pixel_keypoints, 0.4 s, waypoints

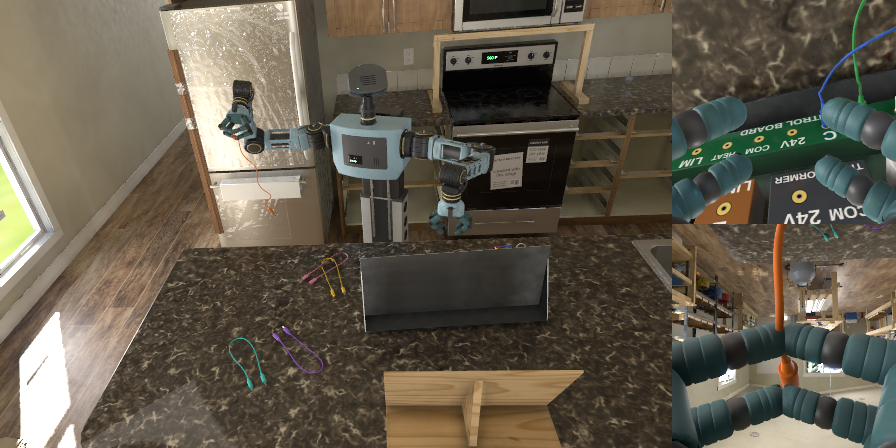R -373 -312 1769, -6 93 -36, 99 0 -16, 0, tips 19 -4 108, 19 5 108, -19 4 105, -19 -6 105. L 379 31 1609, 8 83 55, 97 7 -25, 35, tips 19 26 110, 19 -26 110, -19 -26 111, -19 25 110. Base. Camera 1146, -8 -84 -54

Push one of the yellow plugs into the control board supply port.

R403331501394372501402372500t500512489i500481482m500487488r500514488 L613466500618512501604511500t500501499i500500500m500501500r500501500 B524417477
